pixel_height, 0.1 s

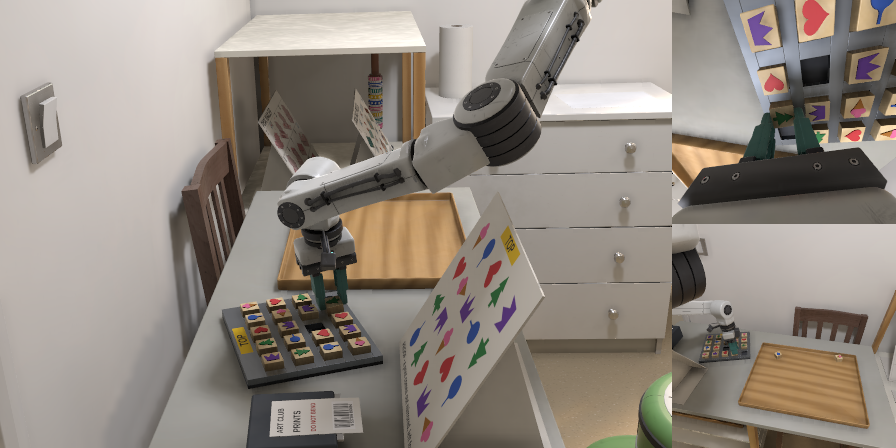R -28 618 1257, 7 98 16, -95 12 -28, 29. Base. Camera 660, -1 36 93, 100 3 0

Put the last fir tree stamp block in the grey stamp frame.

R331298038491500505471 B500500500
